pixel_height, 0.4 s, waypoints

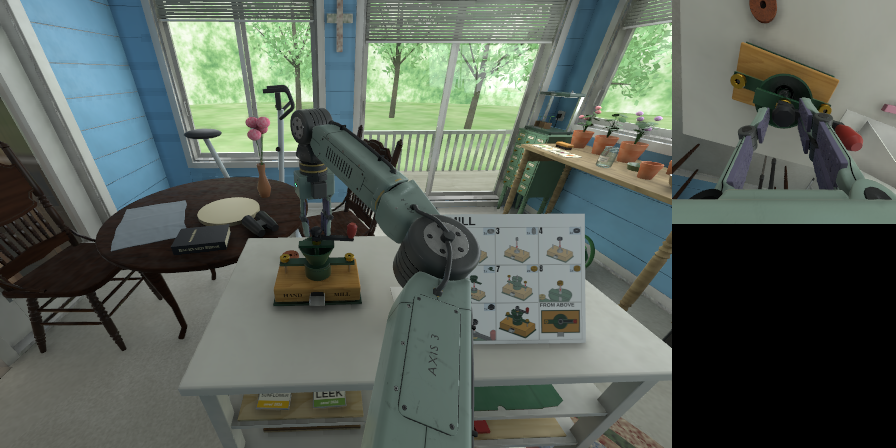R -51 343 580, 0 100 0, 93 0 36, 37. Base. Camera 551, 0 50 87, 100 0 0

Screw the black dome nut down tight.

R315226208500500500463
